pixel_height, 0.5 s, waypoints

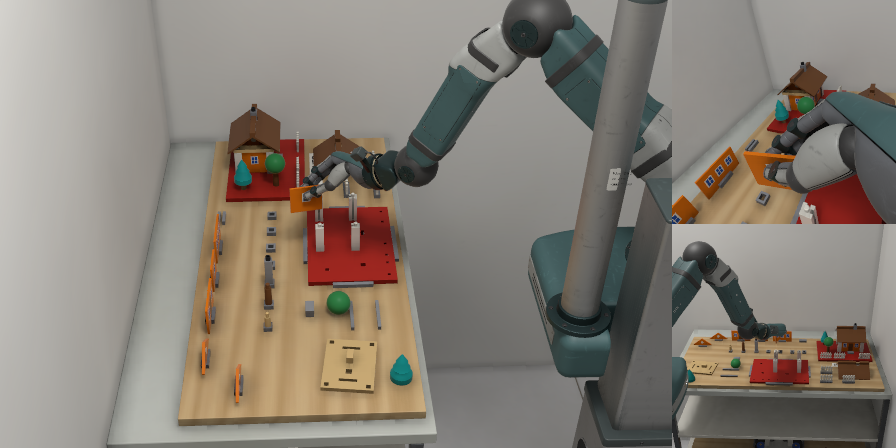R -56 951 1396, -79 60 -13, -17 -1 99, 0, tips 16 38 124, 24 53 125, 6 54 125. Base. Camera 1118, 0 59 81, 100 1 0

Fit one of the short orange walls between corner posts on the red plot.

R337170149500520500499t500506498i499497499m500497499 B500500500
